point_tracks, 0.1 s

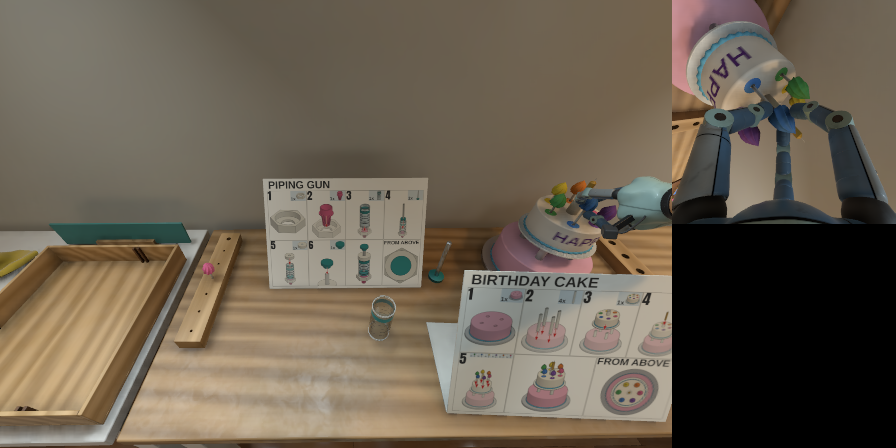R 552 -44 592, -2 -7 100, -8 -99 -7, 25, tips 0 -23 146, 15 8 146, -19 10 146. Base. Head -6 42. Camera 1446, 0 -74 -67
0: (655.1, 202.4, 0.472)
1: (589.6, 213.0, 0.594)
2: (589.4, 192.2, 0.590)
3: (0.000, -0.023, 0.146)
4: (0.015, 0.008, 0.146)
5: (-0.019, 0.010, 0.146)
base: (0.000, 0.000, 0.000)
head: (-0.097, 0.740)

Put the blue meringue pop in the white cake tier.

0: (652.8, 204.7, 0.476)
1: (588.1, 211.2, 0.596)
2: (588.0, 197.6, 0.594)
3: (0.000, -0.014, 0.142)
4: (0.010, 0.002, 0.143)
5: (-0.013, 0.004, 0.143)
